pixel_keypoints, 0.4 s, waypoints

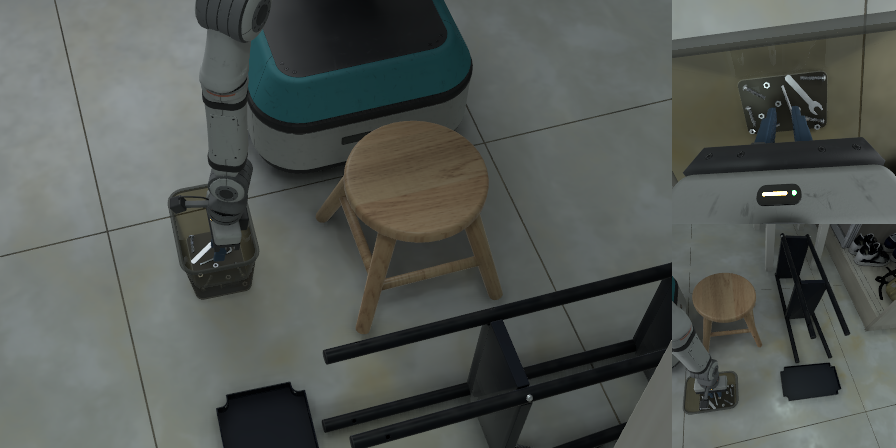R -225 48 2140, -18 58 79, -22 -81 54, 21. Camera 1840, 1 -57 -82

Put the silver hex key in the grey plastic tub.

R388478497384548497380518498
